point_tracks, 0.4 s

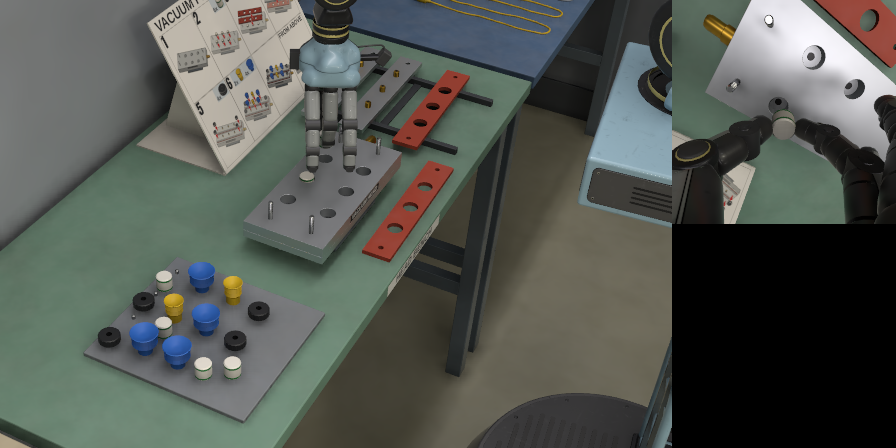R -17 -160 1855, -5 81 59, 10 59 -80, 19, tips 0 -23 175, 30 96 176, 0 20 178, -30 94 176. Base. Camera 1144, 5 -78 -62
0: (327.9, 66.6, 1.784)
1: (323.8, 123.6, 1.870)
2: (325.8, 135.5, 1.839)
3: (0.000, -0.023, 0.175)
4: (0.030, 0.096, 0.176)
5: (0.000, 0.020, 0.178)
6: (-0.030, 0.094, 0.176)
base: (0.000, 0.000, 0.000)

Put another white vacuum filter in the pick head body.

0: (327.1, 78.2, 1.803)
1: (323.4, 136.0, 1.884)
2: (324.7, 143.6, 1.864)
3: (0.000, -0.012, 0.171)
4: (0.030, 0.095, 0.176)
5: (0.000, 0.003, 0.171)
6: (-0.030, 0.095, 0.176)
